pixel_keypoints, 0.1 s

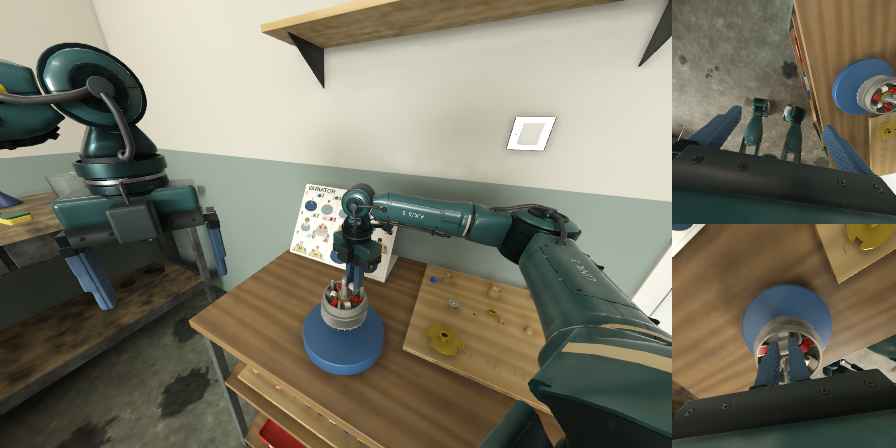R 45 141 549, -1 91 42, 67 32 -67, 13. L -214 71 287, 0 91 42, 87 -21 45, 110. Base. Head -30 25. Camera 517, 0 -91 -42

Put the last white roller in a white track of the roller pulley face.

R520528512513587507521595516 L298445500 B500500500 E500500
